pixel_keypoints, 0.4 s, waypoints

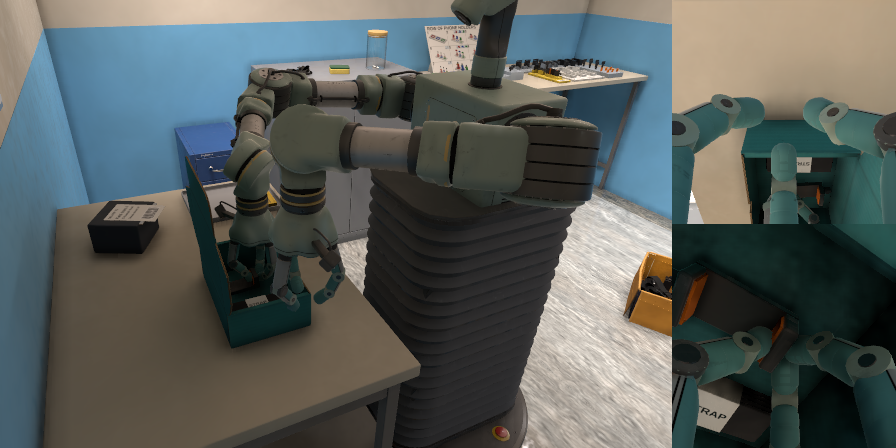R -162 101 959, -3 86 50, 90 -19 39, 6, tips 0 -15 146, 6 5 144, -8 5 144. L -48 103 696, -3 87 50, -57 40 -72, 29, tips 0 23 146, 19 -12 146, -20 -11 146. Base. Camera 602, 3 -87 -50

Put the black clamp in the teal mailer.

R417496500416573501426570498t500498500i500501500m500501500 L466498500455616498478589503t500500500i500499500m500500500 B500500500
